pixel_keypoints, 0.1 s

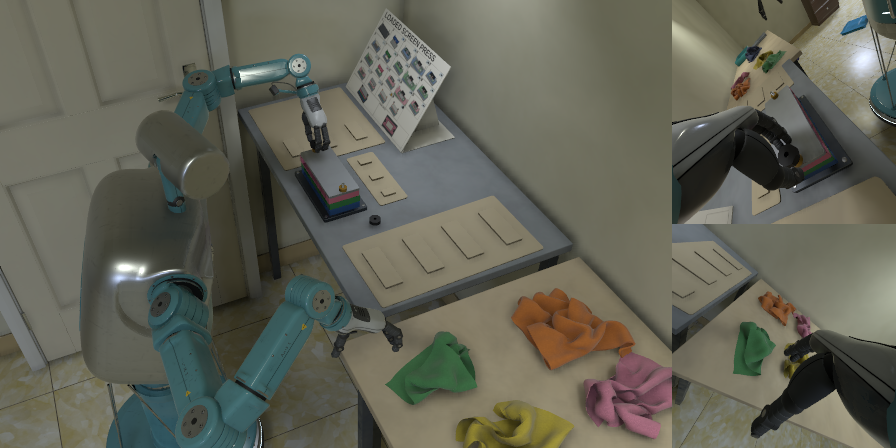R 58 245 1390, 2 73 68, 98 -15 13, 96, tips 15 -12 123, 21 106 124, 4 106 125. L -60 -236 2036, 1 73 69, -52 -58 62, 40, tips 16 -19 124, 24 -74 126, 6 -75 126. Base. Camera 1318, -2 -73 -68

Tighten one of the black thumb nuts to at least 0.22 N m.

R528623500499690500556675500 L477326499468372497489383502t500501500i500500500m500500500 B500500500
